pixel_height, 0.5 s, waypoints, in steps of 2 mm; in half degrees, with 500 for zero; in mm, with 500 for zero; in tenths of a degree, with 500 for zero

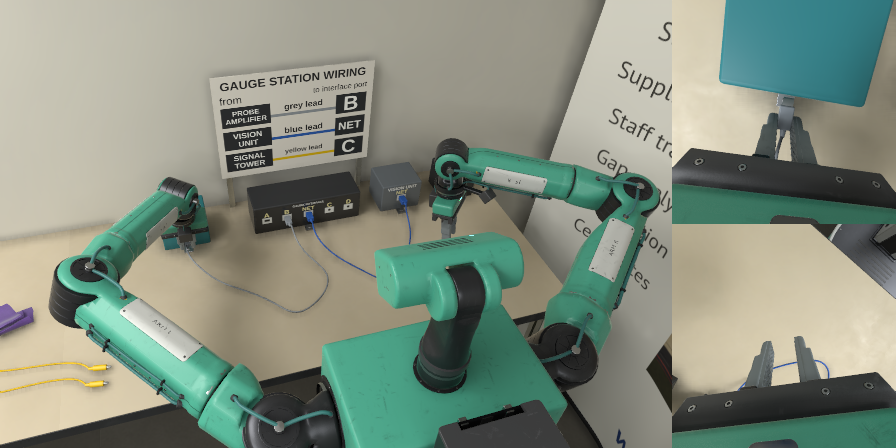R 301 914 981, 13 99 -7, -45 0 -89, 26. L -345 1018 1031, -8 97 25, 96 0 29, 16. Base. Camera 1927, 2 67 74, 100 -3 0

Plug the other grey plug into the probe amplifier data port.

R448232507 L186239454501501500484 B500500500
